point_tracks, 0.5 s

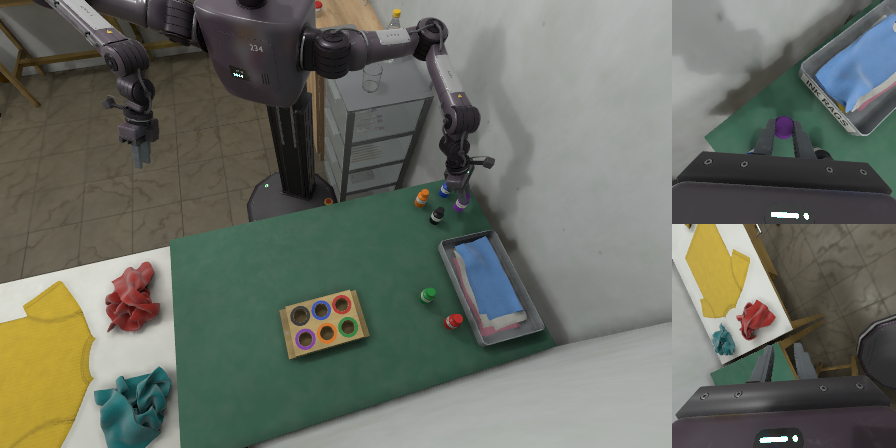R -566 -183 965, -25 80 55, 11 -54 83, 28. L 420 -91 1075, 41 63 66, -50 76 -41, 24. Base. Camera 996, 3 -46 -89
0: (138.1, 120.7, 0.898)
1: (136.4, 163.7, 0.944)
2: (146.3, 157.3, 0.985)
10: (458.1, 168.0, 0.996)
11: (461.7, 200.1, 1.066)
12: (466.3, 190.4, 1.084)
base: (0.000, 0.000, 0.000)

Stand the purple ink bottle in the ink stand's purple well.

0: (137.9, 120.6, 0.899)
1: (136.2, 163.6, 0.945)
2: (146.2, 157.2, 0.985)
10: (458.4, 160.4, 0.933)
11: (461.6, 195.4, 1.003)
12: (466.8, 186.2, 1.020)
